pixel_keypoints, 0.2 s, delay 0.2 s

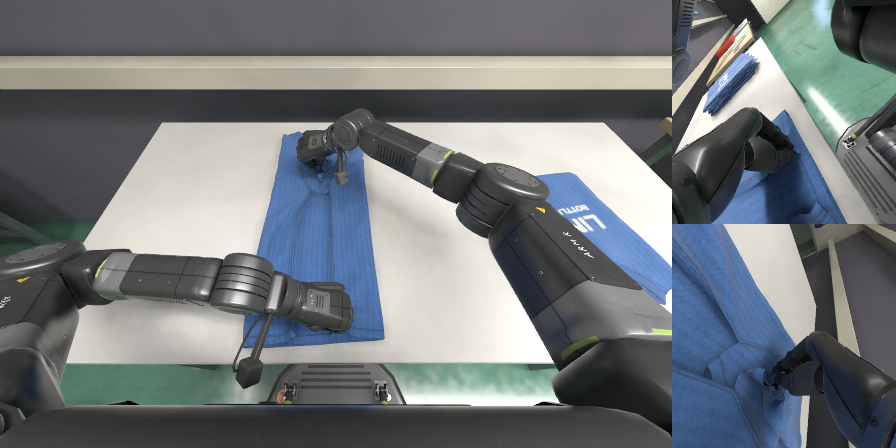R -64 -177 716, 1 10 100, -99 -10 2, 0, tips 14 41 125, 24 50 126, 2 49 126, -13 47 122, -28 49 109. L -4 199 478, 9 56 83, -100 4 8, 0, tips 15 -40 125, 21 -53 127, 5 -49 126, -12 -47 122, -28 -49 110. Base. Head 0 52. Camera 534, 0 -56 -83

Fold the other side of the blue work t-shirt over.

R471382503t503522491i496488495m503492496r500500500l500500500 L488623503488649502498649504t506455473i498527486m500514492r500499500l500500500 B500500500 E500500
